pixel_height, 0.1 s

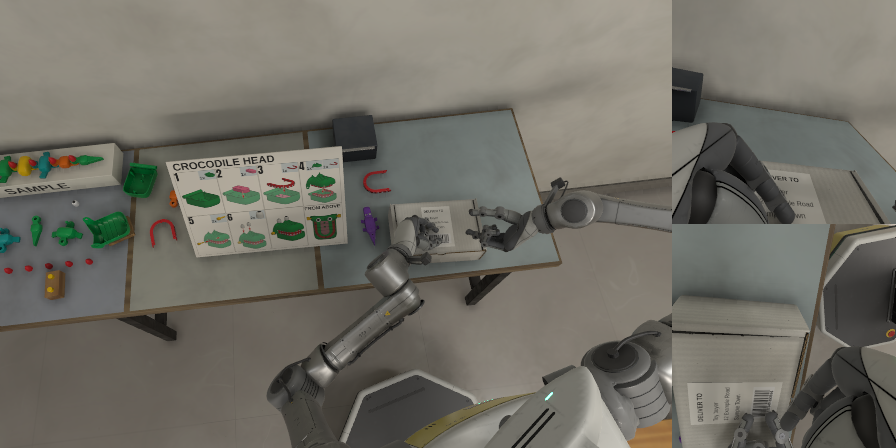R 313 1029 438, -92 21 32, 6 91 -42, 31, tips 13 18 134, 16 83 135, 7 47 80, -11 44 71. L 236 1112 439, 75 64 15, 19 0 -98, 5, tips 16 -36 134, 17 -66 135, 7 -47 80, -11 -43 71. Base. Camera 1209, -2 92 39, 100 2 0

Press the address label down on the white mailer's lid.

R472222180500500500499t500500500i500500500m500500500r500500500 L428236087502500500501t500500500i500499500m500500500r500500500 B500500500
